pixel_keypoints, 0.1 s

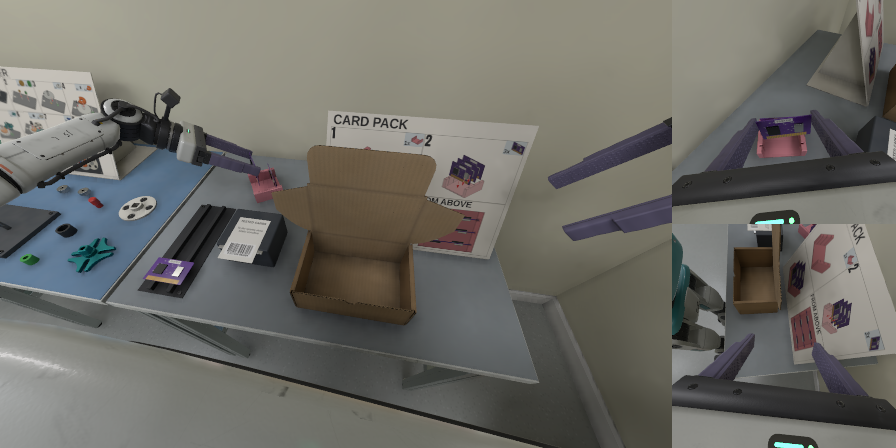R 339 -31 326, -50 38 78, 37 -72 58, 100. L -235 -172 618, 74 14 66, 45 63 -63, 91. Base. Camera 486, 0 -63 -78

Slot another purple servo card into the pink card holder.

R869389503 L371390535424422533417392514 B500500500
